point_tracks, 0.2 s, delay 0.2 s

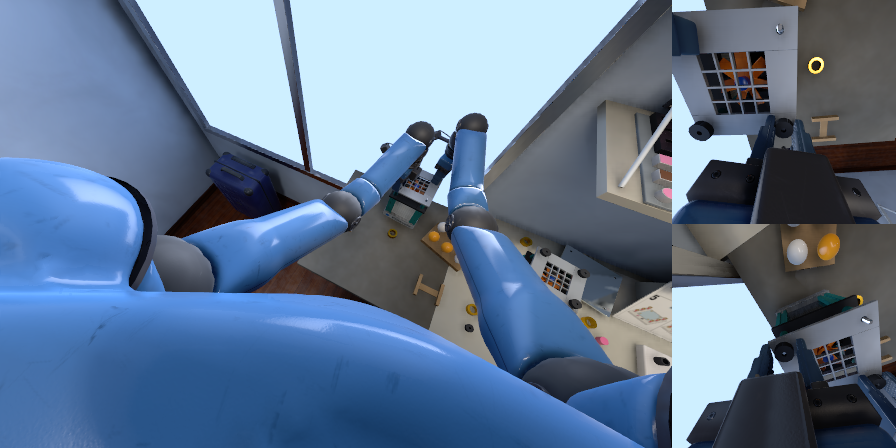R 381 -172 829, 0 44 90, -71 64 -31, 35. L 229 -142 814, 0 44 90, -70 64 -32, 26. Base. Camera 871, 0 -45 -89
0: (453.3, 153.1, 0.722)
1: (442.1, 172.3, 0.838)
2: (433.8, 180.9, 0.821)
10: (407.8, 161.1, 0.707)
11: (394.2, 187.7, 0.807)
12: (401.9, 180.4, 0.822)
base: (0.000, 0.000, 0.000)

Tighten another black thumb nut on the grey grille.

0: (453.4, 152.9, 0.721)
1: (442.2, 172.2, 0.838)
2: (433.8, 180.7, 0.820)
10: (407.8, 161.1, 0.707)
11: (392.9, 188.9, 0.805)
12: (403.2, 179.2, 0.825)
